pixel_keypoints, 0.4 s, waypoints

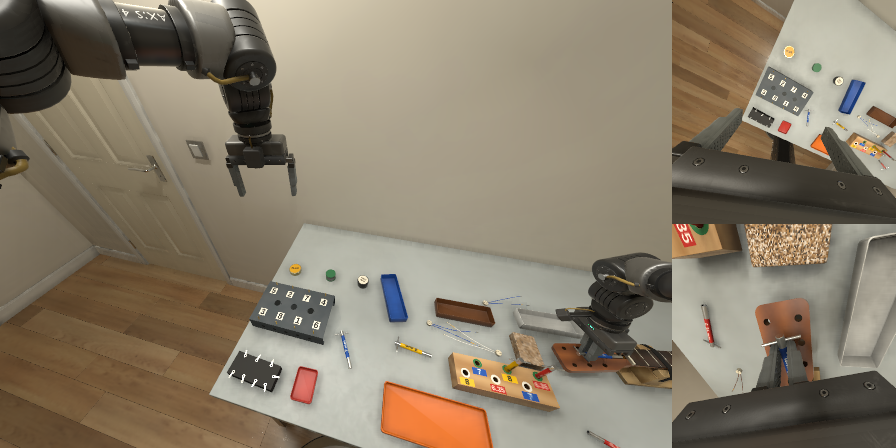R 700 358 622, 15 88 44, 9 -46 88, 10. L -159 -80 523, 0 76 65, 100 -1 2, 110. Base. Camera 758, 0 -76 -65

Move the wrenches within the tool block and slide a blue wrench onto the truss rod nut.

R769646499756696506749686493 L419371500 B500500500
